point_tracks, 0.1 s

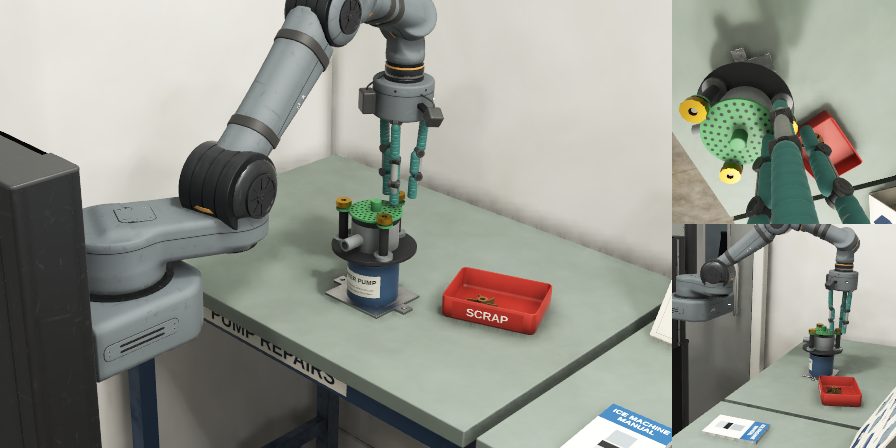R 104 -55 1883, -3 91 42, 29 -39 87, 34. Base. Camera 912, 2 -91 -42
0: (400.6, 122.5, 1.833)
1: (393.0, 196.0, 1.860)
2: (400.9, 184.2, 1.907)
base: (0.000, 0.000, 0.000)

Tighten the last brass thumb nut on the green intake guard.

0: (400.6, 122.4, 1.834)
1: (399.6, 194.2, 1.867)
2: (394.4, 185.9, 1.900)
